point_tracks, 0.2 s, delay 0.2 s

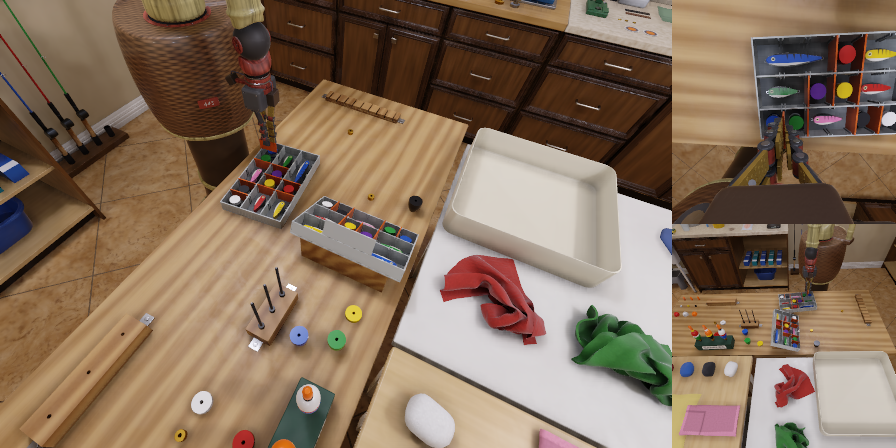R -203 -251 943, -5 59 81, -34 75 -57, 2. Base. Camera 707, 5 -59 -81
0: (260.7, 101.6, 0.846)
1: (268.1, 135.7, 0.949)
2: (264.7, 140.2, 0.937)
base: (0.000, 0.000, 0.000)

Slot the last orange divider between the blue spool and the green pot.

0: (261.3, 104.5, 0.854)
1: (268.5, 138.3, 0.957)
2: (265.3, 142.3, 0.945)
